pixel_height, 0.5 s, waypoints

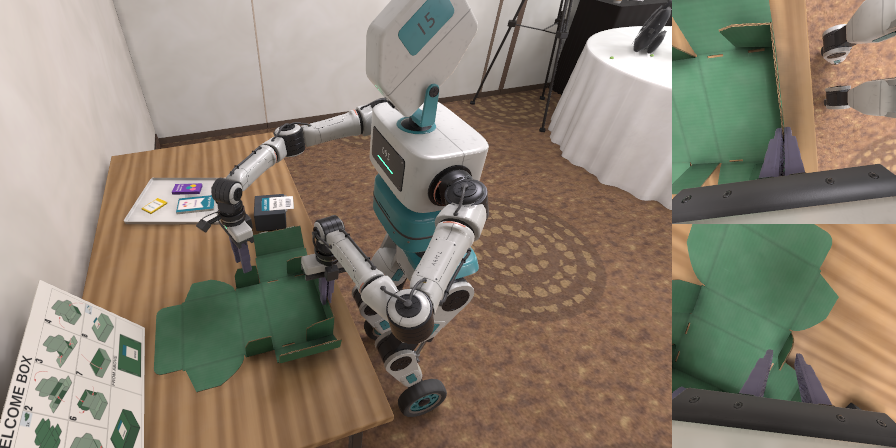R -276 846 818, 0 100 -1, -59 1 81, 41. L -31 892 722, -5 100 -1, 94 5 33, 3. Base. Camera 953, 0 65 76, 100 0 0

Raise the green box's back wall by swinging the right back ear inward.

R241268080500537500500 L325299053500498499497 B500500500
